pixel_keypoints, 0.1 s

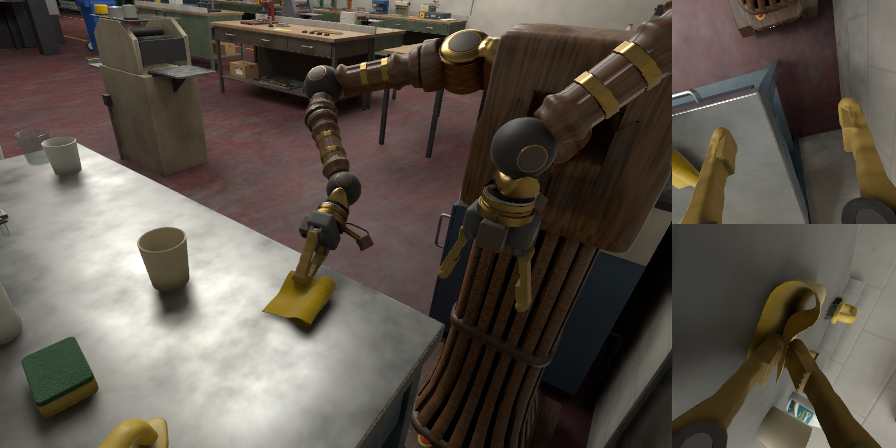R -62 99 723, -37 81 -46, -16 -54 -83, 3. L 216 88 586, -4 85 52, 80 34 -49, 100. Camera 1335, 4 -85 -52

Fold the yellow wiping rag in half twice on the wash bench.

R490502503466583497463572491 L665482500
